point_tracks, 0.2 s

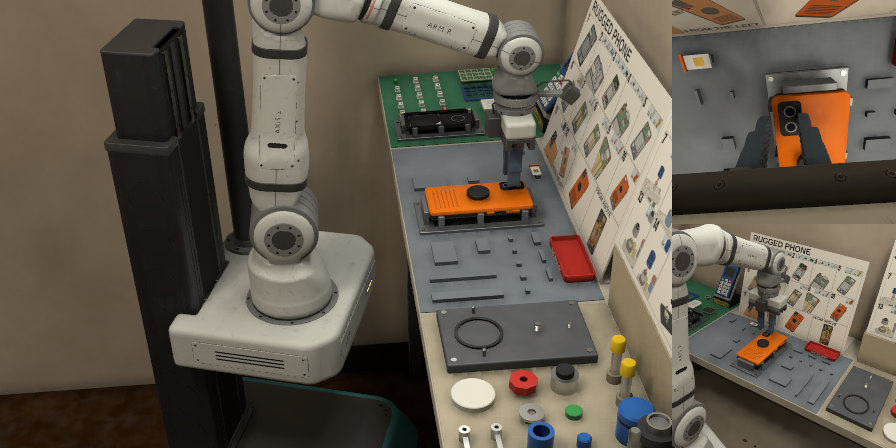R 292 -85 1691, 5 83 55, 5 55 -84, 27. Camera 930, -6 -84 -55
0: (514.0, 107.3, 1.625)
1: (508.0, 165.0, 1.711)
2: (513.4, 179.3, 1.672)

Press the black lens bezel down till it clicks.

0: (512.4, 106.6, 1.635)
1: (506.8, 163.6, 1.721)
2: (512.1, 178.0, 1.682)
